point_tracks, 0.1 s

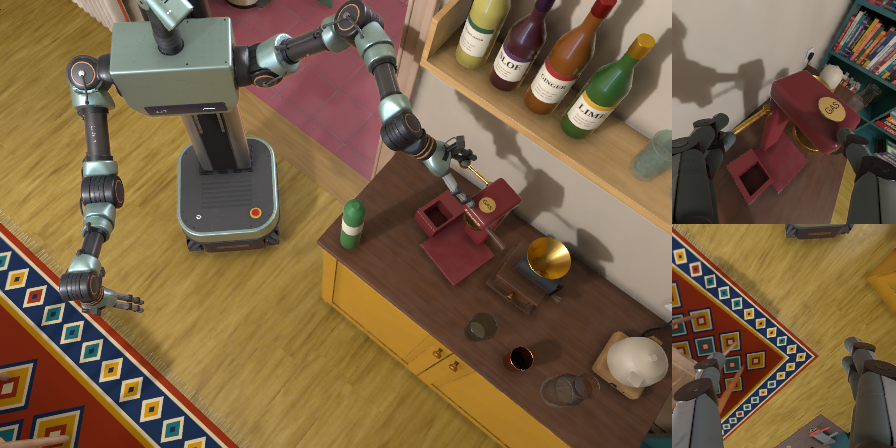R -627 236 1539, -3 37 93, 100 -7 6, 126, tips 0 -75 146, 12 74 147, -12 74 147. L 323 -107 1332, 76 42 49, -12 83 -54, 117, tips 0 68 146, 12 -68 146, -12 -63 148. Camera 2383, 3 -36 -93
0: (96.0, 296.5, 1.428)
1: (85.5, 309.1, 1.535)
2: (138.5, 304.7, 1.544)
3: (0.000, -0.075, 0.146)
4: (0.012, 0.074, 0.147)
5: (-0.012, 0.074, 0.147)
10: (434.6, 155.0, 1.273)
11: (468.2, 201.7, 1.295)
12: (467.3, 157.3, 1.369)
13: (0.000, 0.068, 0.146)
14: (0.012, -0.068, 0.146)
15: (-0.012, -0.063, 0.148)

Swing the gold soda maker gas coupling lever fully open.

0: (97.2, 298.1, 1.429)
1: (86.4, 310.3, 1.536)
2: (139.4, 305.9, 1.545)
10: (433.6, 165.5, 1.294)
11: (462.9, 212.2, 1.331)
12: (465.5, 162.1, 1.391)
13: (0.000, 0.066, 0.147)
15: (-0.012, -0.082, 0.141)
